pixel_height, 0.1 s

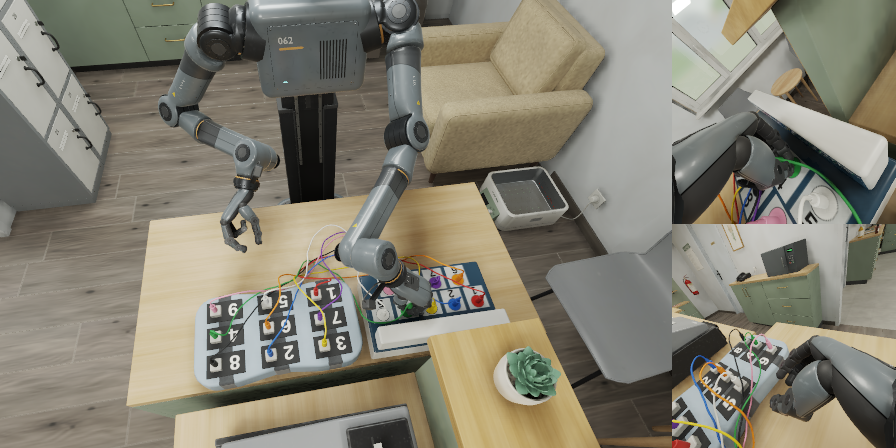R -196 801 457, 44 65 -62, -88 15 -46, 24, tips 17 27 124, 25 67 124, 6 67 125, -13 40 67. L 198 847 307, 1 100 0, -98 1 20, 1, tips 17 -40 122, 24 -54 123, 6 -60 124, -13 -40 64. Base. Camera 945, 2 84 54, 100 -3 0

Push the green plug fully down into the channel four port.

R249242144500500500499t500500500i500500500m500501500r500500500 L407307098500500500499t503479491i499509496m500512495r500500498 B500500500
